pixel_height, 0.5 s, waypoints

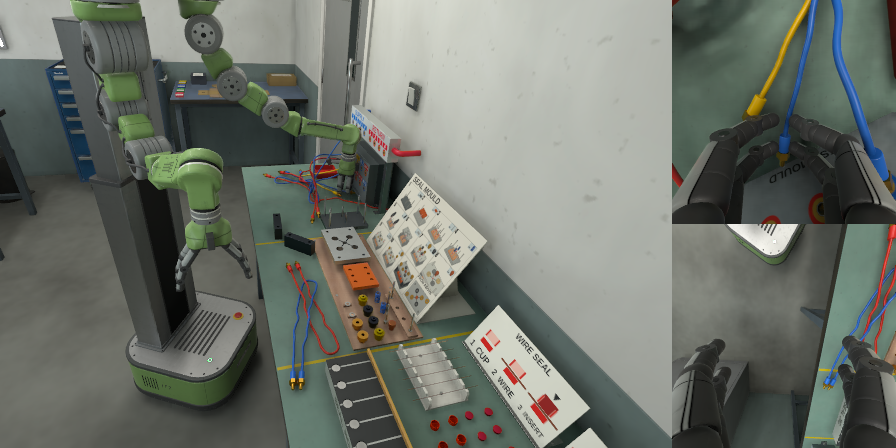R -241 569 678, 0 100 0, 93 0 36, 126, tips 18 -74 147, 18 74 147, -18 74 147, -18 -74 147. L 85 738 1487, -1 99 10, 22 -9 97, 10, tips 18 13 146, 18 -13 146, -18 -13 147, -18 13 147. Base. Camera 756, 3 52 85, 100 -6 0

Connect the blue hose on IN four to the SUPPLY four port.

R213274187 L344189018499500500501t501500501i500500500m500500500r500500500 B500500500
